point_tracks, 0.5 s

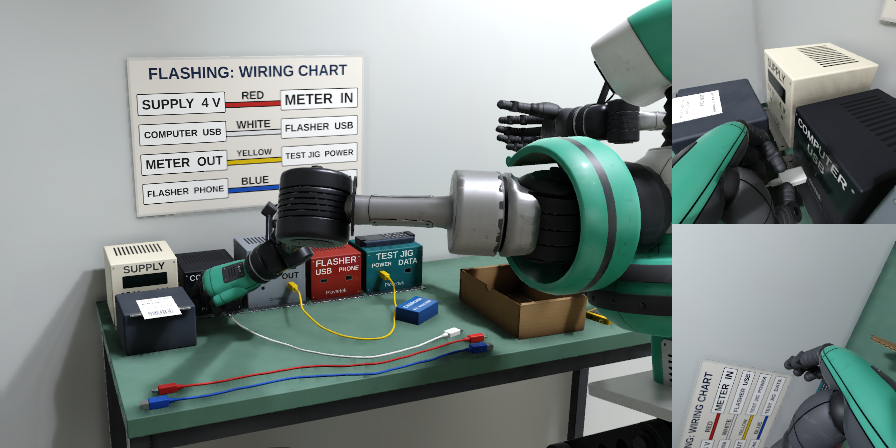R 305 -198 1392, -95 -17 24, 22 16 96, 96, tips 15 -12 123, 21 106 124, 4 106 125, -13 107 122, -28 104 102. L -221 149 1429, -22 63 74, 95 -2 30, 3, tips 19 -34 106, 19 -59 108, 7 -45 63, -10 -43 56, -22 -42 51. Base. Camera 527, 0 -97 -25
0: (571.3, 123.1, 1.363)
1: (503.0, 104.0, 1.336)
2: (503.3, 122.8, 1.448)
3: (0.015, -0.012, 0.123)
4: (0.021, 0.106, 0.124)
5: (0.004, 0.106, 0.125)
6: (-0.013, 0.107, 0.122)
7: (-0.028, 0.104, 0.102)
10: (223.6, 264.9, 1.339)
11: (222.5, 302.7, 1.432)
12: (209.9, 303.3, 1.425)
13: (0.019, -0.034, 0.106)
14: (0.019, -0.059, 0.108)
15: (0.007, -0.045, 0.063)
16: (-0.010, -0.043, 0.056)
17: (-0.022, -0.042, 0.051)
base: (0.000, 0.000, 0.000)

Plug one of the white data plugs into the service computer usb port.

0: (571.6, 123.0, 1.362)
1: (503.3, 103.8, 1.335)
2: (503.6, 122.6, 1.447)
10: (223.8, 265.0, 1.337)
11: (221.8, 302.7, 1.429)
12: (211.0, 303.2, 1.423)
13: (0.020, -0.044, 0.101)
14: (0.021, -0.047, 0.101)
15: (0.007, -0.046, 0.061)
16: (-0.010, -0.044, 0.054)
17: (-0.022, -0.042, 0.050)
